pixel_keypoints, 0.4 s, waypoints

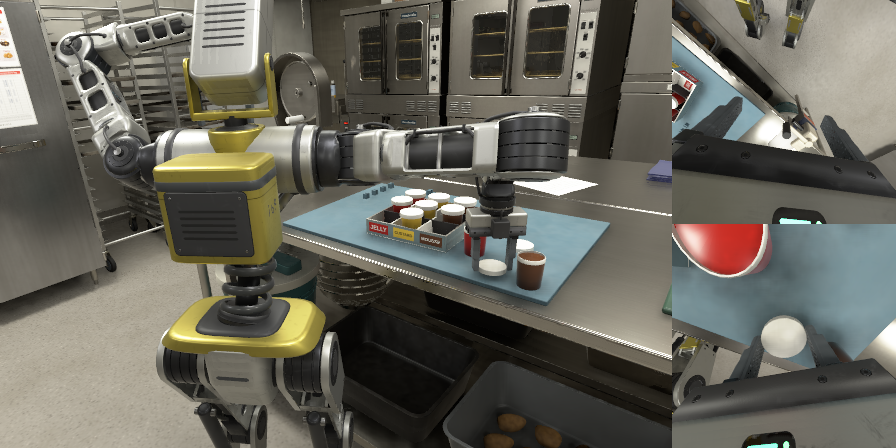R 333 85 925, 6 93 35, 100 -3 -8, 58. L -256 -243 1006, 6 93 36, -99 0 17, 110. Base. Camera 465, -6 -93 -36

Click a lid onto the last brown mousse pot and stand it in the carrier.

R671428452649514454683512455 L381261500 B500500500
